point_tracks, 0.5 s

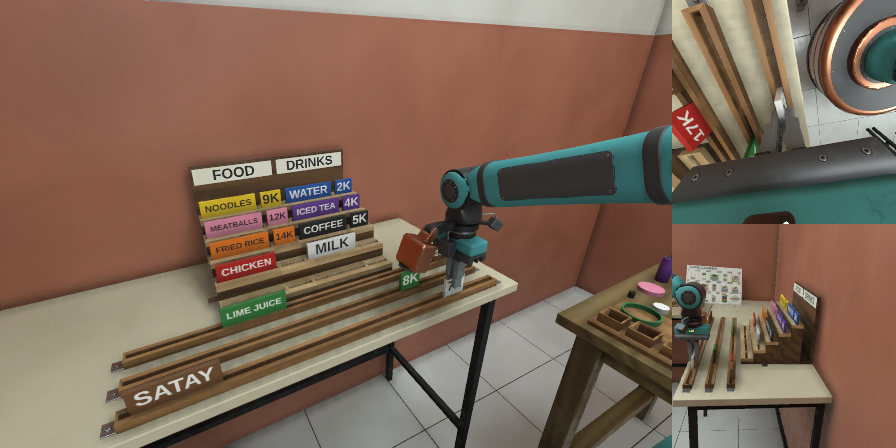R 273 130 759, 2 91 40, 45 35 -82, 7. Base. Camera 463, -2 -92 -40
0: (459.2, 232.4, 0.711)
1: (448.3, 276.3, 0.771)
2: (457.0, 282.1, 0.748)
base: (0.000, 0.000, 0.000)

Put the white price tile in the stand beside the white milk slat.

0: (458.7, 217.1, 0.700)
1: (448.8, 263.5, 0.757)
2: (455.3, 267.5, 0.741)
